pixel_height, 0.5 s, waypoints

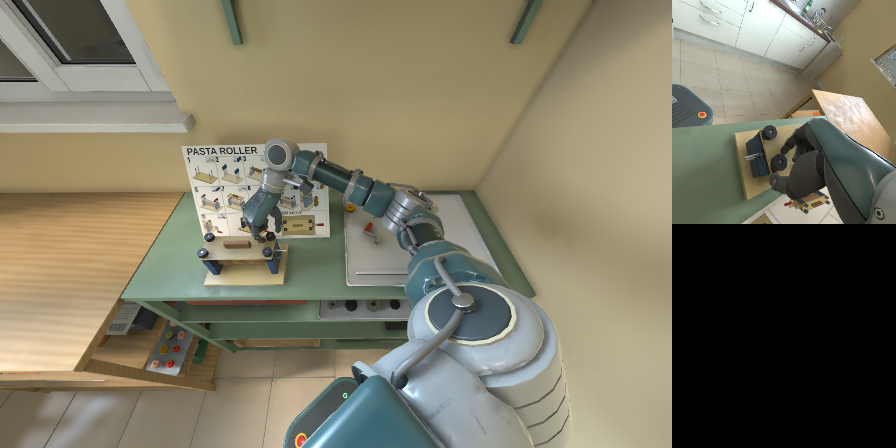R -183 495 375, 2 100 1, -70 2 -71, 19, tips 15 22 125, 15 71 125, 6 43 74, -10 40 66, -21 39 59. Base. Head -39 50. Camera 619, 0 77 64, 100 0 0

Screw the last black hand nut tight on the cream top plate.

R269234122500523500491t500506500i500495500m500500500r500500500l500500500 B500500500
